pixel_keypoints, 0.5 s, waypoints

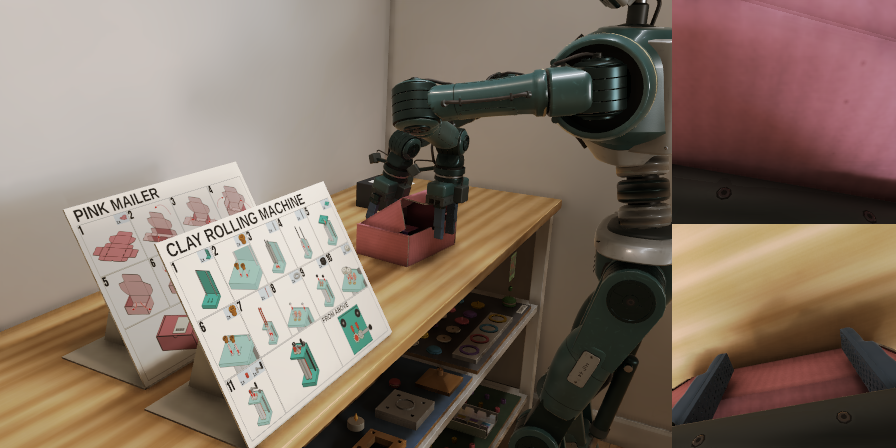R 116 -11 1785, -24 86 45, 62 -22 75, 100. L 249 16 1620, -3 95 30, 62 -22 75, 40. Base. Camera 570, 2 -95 -30

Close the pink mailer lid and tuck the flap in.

R558432499532502501558488498 L603455513606526512593535512 B500500500
